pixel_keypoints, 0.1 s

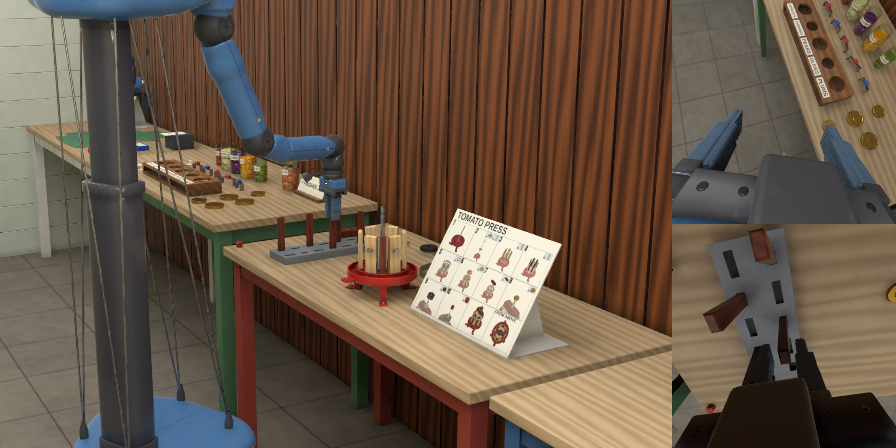R -10 -28 3264, 0 97 24, 50 21 -84, 28. L -717 -416 3572, -4 56 83, 100 -2 6, 94. Base. Camera 1673, 0 -97 -25

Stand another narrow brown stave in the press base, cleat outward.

R496432500494485496498487504 L291288500 B500500500
